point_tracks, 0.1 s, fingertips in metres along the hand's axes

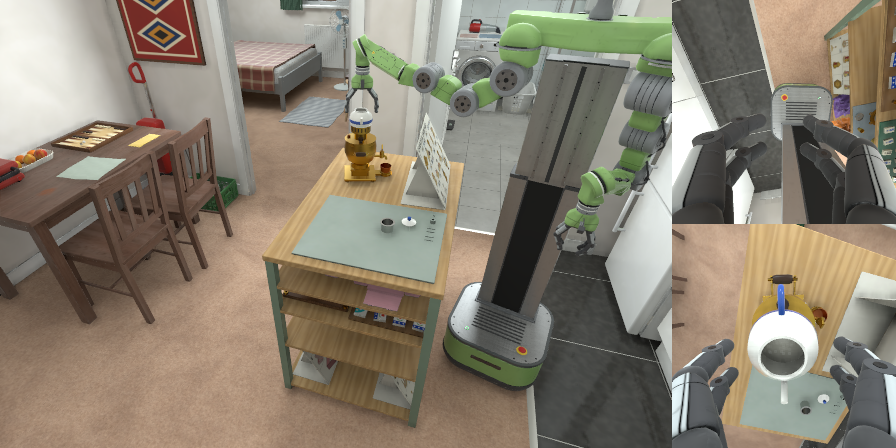R 113 -511 1730, 1 81 59, 100 0 -3, 112, tips 19 -64 147, 18 64 147, -18 64 147, -18 -64 147. L 801 77 1339, 2 81 58, -85 -30 44, 40, tips 18 28 146, 18 -28 146, -18 -28 146, -18 28 146. Base. Camera 1794, -2 -81 -58
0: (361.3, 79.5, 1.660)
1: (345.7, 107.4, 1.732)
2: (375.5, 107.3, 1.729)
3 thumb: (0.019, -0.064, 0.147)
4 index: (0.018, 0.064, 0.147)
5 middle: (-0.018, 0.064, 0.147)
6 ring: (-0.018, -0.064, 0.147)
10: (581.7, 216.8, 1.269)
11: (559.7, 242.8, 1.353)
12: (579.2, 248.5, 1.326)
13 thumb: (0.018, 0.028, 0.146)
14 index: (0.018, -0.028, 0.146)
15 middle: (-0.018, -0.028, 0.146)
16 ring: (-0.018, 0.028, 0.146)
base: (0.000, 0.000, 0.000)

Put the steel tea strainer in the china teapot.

0: (361.2, 79.7, 1.647)
1: (347.8, 107.7, 1.720)
2: (373.3, 107.8, 1.714)
3 thumb: (0.019, -0.054, 0.147)
4 index: (0.018, 0.053, 0.147)
5 middle: (-0.018, 0.052, 0.147)
6 ring: (-0.018, -0.053, 0.147)
10: (581.6, 216.8, 1.269)
11: (559.6, 242.8, 1.353)
12: (579.0, 248.5, 1.326)
14 index: (0.018, -0.027, 0.146)
15 middle: (-0.018, -0.027, 0.146)
16 ring: (-0.018, 0.027, 0.146)
